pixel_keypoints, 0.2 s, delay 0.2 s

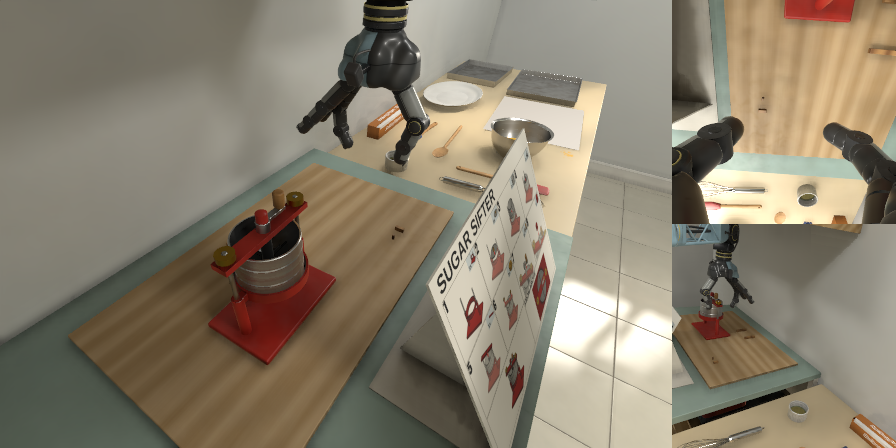R 64 -137 579, -1 76 65, -85 -35 39, 79, tips 0 -52 176, 30 125 157, 0 50 178, -30 124 157. Camera 510, 1 -77 -64

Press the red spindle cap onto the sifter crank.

done
